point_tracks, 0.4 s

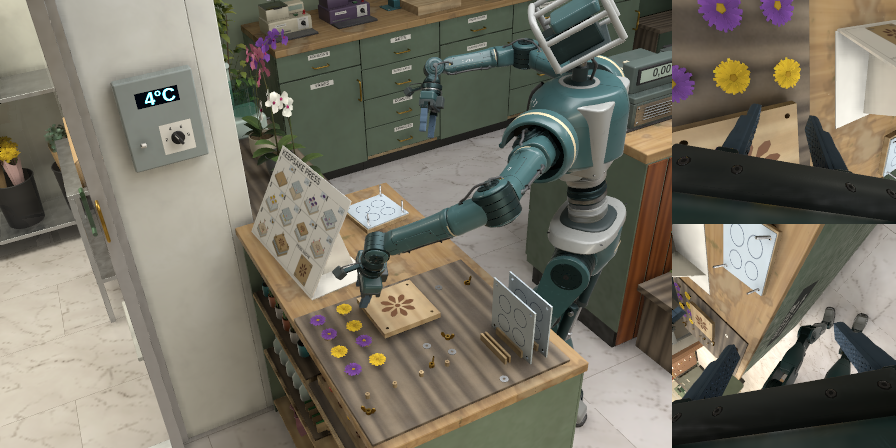R 298 -304 2216, -11 99 -1, 35 5 94, 110. L 67 178 1738, -14 59 80, -11 -81 58, 52. Base. Camera 2034, -9 -84 -54
0: (429.8, 93.8, 2.217)
1: (421.5, 126.5, 2.155)
2: (430.3, 133.5, 2.277)
10: (369.5, 267.2, 1.643)
11: (359.2, 280.3, 1.759)
12: (363.0, 304.7, 1.717)
base: (0.000, 0.000, 0.000)

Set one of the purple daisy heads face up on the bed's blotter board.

10: (360.6, 286.1, 1.601)
11: (362.1, 312.6, 1.700)
12: (363.2, 333.2, 1.642)
